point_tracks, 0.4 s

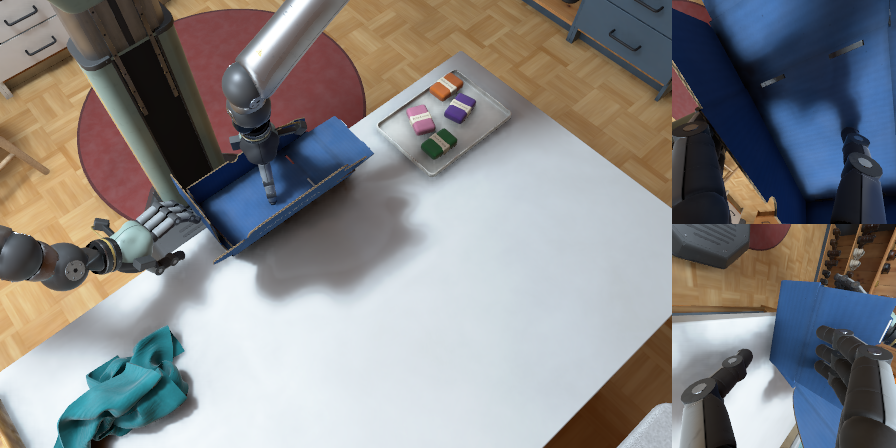R -294 22 1084, 59 -20 79, 27 -87 -42, 74, tips 0 -46 145, 23 45 147, 0 45 146, -23 44 147. L -148 -124 1205, 1 35 94, 21 92 -34, 126, tips 0 78 144, 23 -73 147, 0 -74 147, -23 -74 146. Base. Camera 1841, -4 -48 -88
0: (124.9, 249.2, 0.989)
1: (176.5, 255.3, 1.103)
2: (184.1, 213.0, 1.064)
3: (0.000, -0.046, 0.145)
4: (0.023, 0.045, 0.147)
5: (0.000, 0.045, 0.146)
6: (-0.023, 0.044, 0.147)
10: (257.1, 136.6, 1.093)
11: (271.1, 195.5, 1.180)
12: (259.6, 134.6, 1.231)
13: (0.000, 0.078, 0.144)
14: (0.023, -0.073, 0.147)
15: (0.000, -0.074, 0.147)
16: (-0.023, -0.074, 0.146)
base: (0.000, 0.000, 0.000)

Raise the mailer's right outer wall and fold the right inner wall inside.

0: (136.5, 247.9, 0.983)
1: (193.9, 258.6, 1.088)
2: (193.0, 208.0, 1.058)
3: (0.000, -0.049, 0.145)
4: (0.023, 0.047, 0.147)
5: (0.000, 0.047, 0.146)
6: (-0.023, 0.052, 0.147)
10: (258.4, 141.4, 1.100)
11: (271.1, 195.5, 1.195)
12: (260.7, 136.5, 1.234)
13: (0.000, 0.067, 0.148)
14: (0.023, -0.072, 0.147)
